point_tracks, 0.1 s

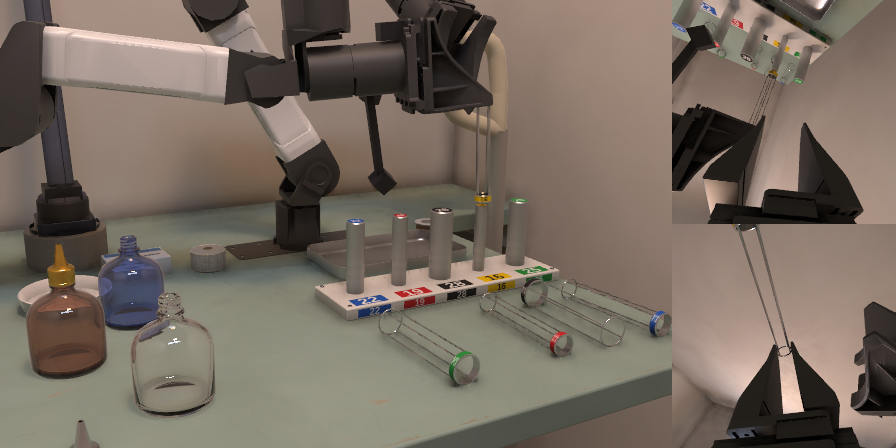R 162 -141 815, 99 -11 12, -14 -26 96, 18. L 149 -152 912, 42 75 -50, 78 -2 62, 46. Camera 290, 0 -97 -26
0: (374.4, 108.4, 0.801)
1: (484.1, 100.2, 0.797)
2: (472.9, 97.1, 0.833)
10: (408.1, 43.6, 0.973)
11: (470.5, 105.0, 0.933)
12: (434.8, 100.9, 0.892)

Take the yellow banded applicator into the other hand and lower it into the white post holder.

0: (374.9, 114.8, 0.803)
1: (484.0, 108.7, 0.801)
2: (473.4, 105.6, 0.835)
10: (408.1, 43.6, 0.973)
11: (470.4, 105.0, 0.933)
12: (434.7, 100.9, 0.892)
